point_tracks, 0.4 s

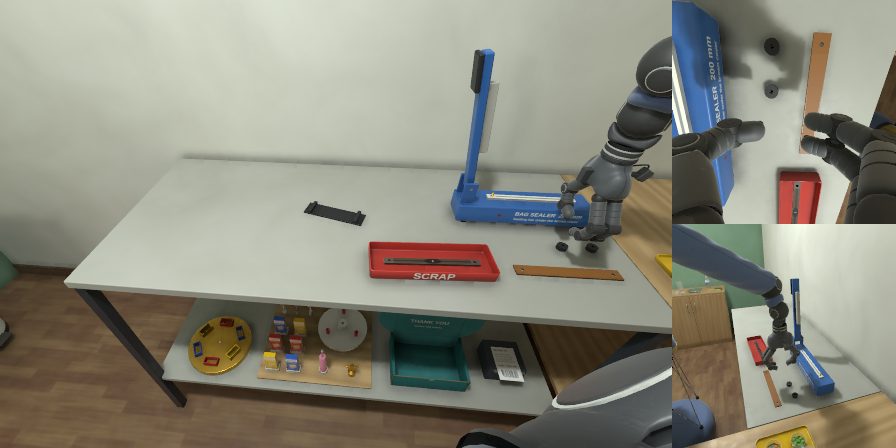R 555 4 737, 0 75 66, -8 66 -75, 42, tips 0 -33 159, 15 32 161, -15 31 161. Camera 590, -1 -76 -65
0: (600.4, 181.6, 0.658)
1: (565.9, 216.1, 0.761)
2: (578.6, 233.7, 0.714)
3: (0.000, -0.033, 0.159)
4: (0.015, 0.032, 0.161)
5: (-0.015, 0.031, 0.161)

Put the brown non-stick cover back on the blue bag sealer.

0: (613.0, 214.2, 0.639)
1: (576.0, 245.4, 0.741)
2: (589.9, 265.3, 0.694)
5: (-0.015, 0.032, 0.160)
